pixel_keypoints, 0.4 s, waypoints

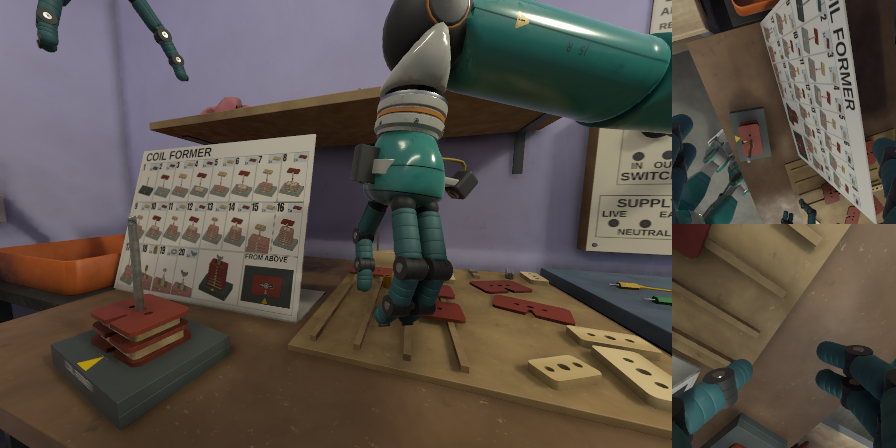R 43 67 223, -14 98 13, 30 17 -94, 46, tips 0 -32 145, 12 32 147, -12 31 147. L -319 -253 338, 4 97 24, 59 -22 77, 126, tips 0 75 145, 12 -74 147, -12 -74 147. Base. Head -3 6. Camera 181, 0 -100 -10

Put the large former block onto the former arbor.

R683430527627593487713630549t500498500i500501500m500501500 L266119500 B500500500 E500500
